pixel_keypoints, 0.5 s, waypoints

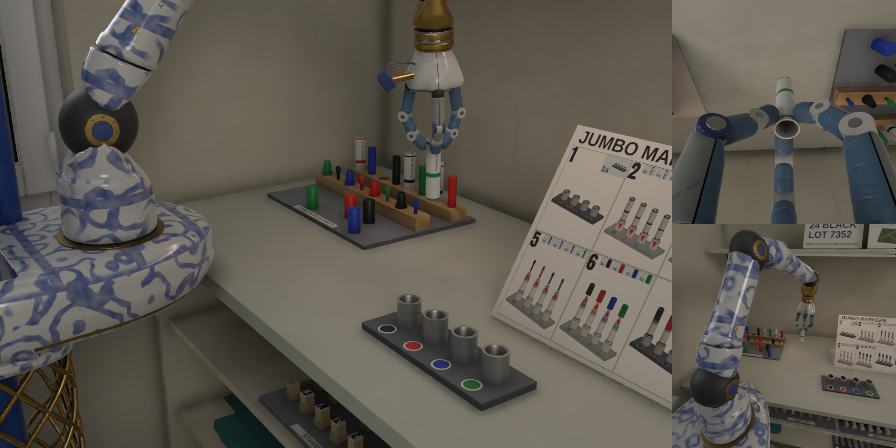R 155 -129 1252, 5 91 41, -4 -41 91, 17, tips 0 -14 146, 16 9 146, -16 9 146. Base. Camera 522, -1 -94 -34

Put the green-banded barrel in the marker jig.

R634302334634436344630428336t500509496i488493494m512493494 B500500500
